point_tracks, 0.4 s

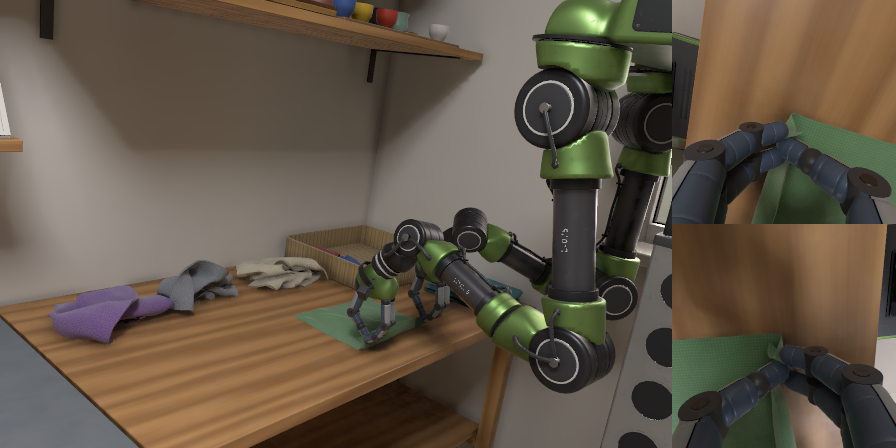R 206 209 1393, -13 96 24, 72 26 -65, 0, tips 0 -5 142, 12 5 144, -12 6 145. L 66 228 1239, -14 96 24, -86 -24 46, 0, tips 0 4 141, 12 -5 144, -12 -6 144. Base. Camera 533, 13 -96 -23
0: (433.3, 264.6, 1.364)
1: (420.8, 312.3, 1.399)
2: (427.9, 315.4, 1.386)
3: (0.000, -0.005, 0.142)
4: (0.012, 0.005, 0.144)
5: (-0.012, 0.006, 0.145)
10: (376.3, 279.1, 1.210)
11: (362.8, 332.5, 1.243)
12: (371.4, 335.7, 1.234)
13: (0.000, 0.004, 0.141)
14: (0.012, -0.005, 0.144)
15: (-0.012, -0.006, 0.144)
base: (0.000, 0.000, 0.000)

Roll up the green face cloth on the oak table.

0: (414.5, 259.0, 1.397)
1: (414.4, 309.9, 1.411)
2: (421.4, 310.6, 1.397)
3: (0.000, 0.012, 0.132)
4: (0.012, -0.008, 0.138)
5: (-0.012, -0.010, 0.137)
10: (356.8, 272.4, 1.243)
11: (356.1, 329.7, 1.255)
12: (364.7, 330.3, 1.245)
13: (0.000, -0.011, 0.132)
14: (0.012, 0.008, 0.138)
15: (-0.012, 0.009, 0.137)
